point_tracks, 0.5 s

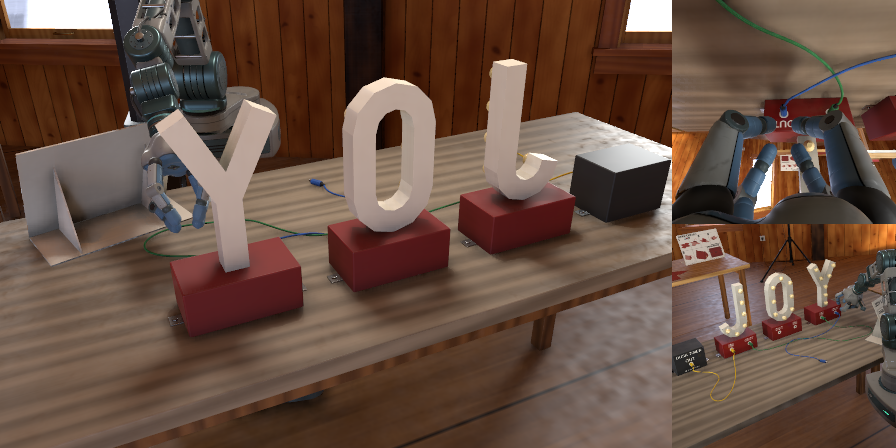R -260 -11 1073, 27 93 -24, 82 -35 -44, 35, tips 0 -27 158, 27 0 158, 0 27 157, -27 0 157. Base. Camera 599, -3 -88 -47
0: (170.6, 154.0, 1.102)
1: (173.9, 222.3, 1.085)
2: (196.7, 210.8, 1.061)
3: (0.000, -0.027, 0.158)
4: (0.027, 0.000, 0.158)
5: (0.000, 0.027, 0.157)
6: (-0.027, 0.000, 0.157)
base: (0.000, 0.000, 0.000)

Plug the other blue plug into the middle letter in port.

0: (221.2, 145.7, 1.140)
1: (205.6, 210.6, 1.139)
2: (219.6, 207.4, 1.096)
4: (0.027, 0.000, 0.157)
